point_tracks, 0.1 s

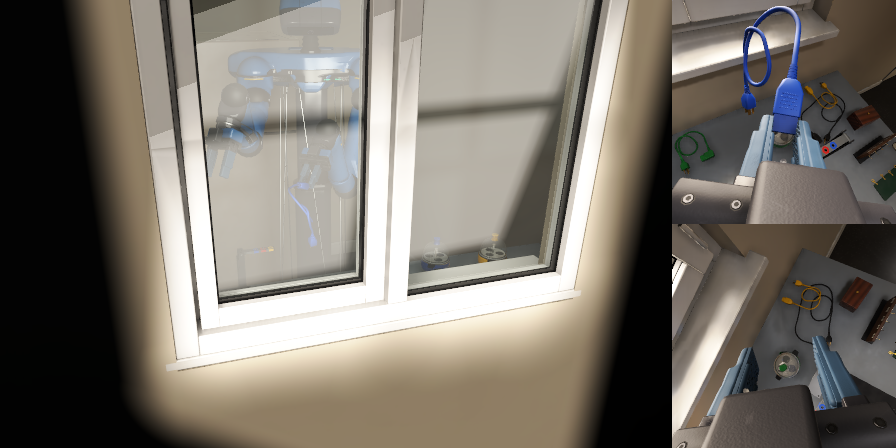R -331 -142 1541, -22 97 -12, -82 -11 57, 56. L -90 -128 1727, -28 81 -51, -94 -14 30, 22. Base. Camera 1094, 0 -92 -39
0: (225.6, 130.3, 1.555)
1: (224.8, 172.4, 1.519)
2: (205.6, 170.7, 1.562)
10: (317.5, 152.7, 1.788)
11: (299.6, 181.0, 1.733)
12: (312.3, 182.6, 1.720)
base: (0.000, 0.000, 0.000)

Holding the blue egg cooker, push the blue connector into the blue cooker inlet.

0: (225.7, 130.0, 1.556)
1: (224.9, 172.1, 1.519)
2: (205.7, 170.4, 1.563)
10: (317.6, 152.4, 1.788)
11: (303.0, 181.1, 1.730)
12: (309.0, 181.8, 1.724)
base: (0.000, 0.002, 0.001)
